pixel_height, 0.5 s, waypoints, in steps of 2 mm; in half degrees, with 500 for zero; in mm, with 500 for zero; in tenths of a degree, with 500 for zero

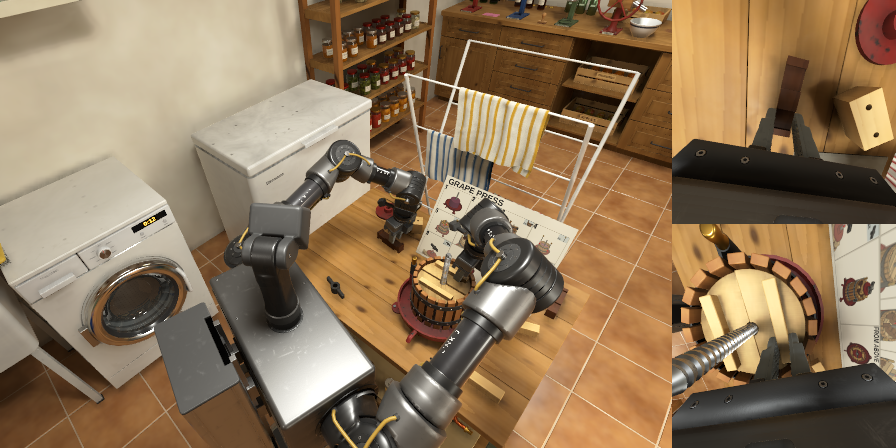R 301 864 699, -15 98 13, 69 1 73, 15. L 154 991 986, -13 98 15, 77 0 64, 24. Base. Camera 1825, -4 68 73, 100 6 0

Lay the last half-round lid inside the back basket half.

R459275478500500500485 L394236417 B500500500
